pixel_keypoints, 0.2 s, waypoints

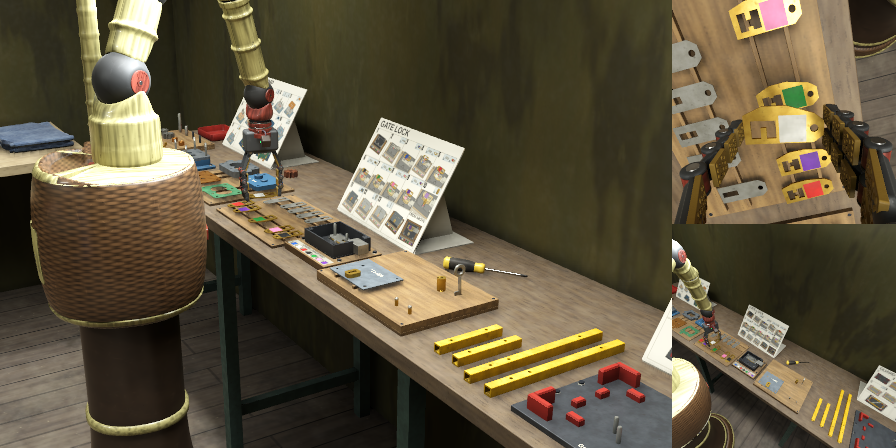R -208 -92 2437, 0 94 33, -95 11 -29, 81. Base. Camera 801, -1 -94 -33

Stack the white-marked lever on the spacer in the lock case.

R438394484456456479422457488 B500500500
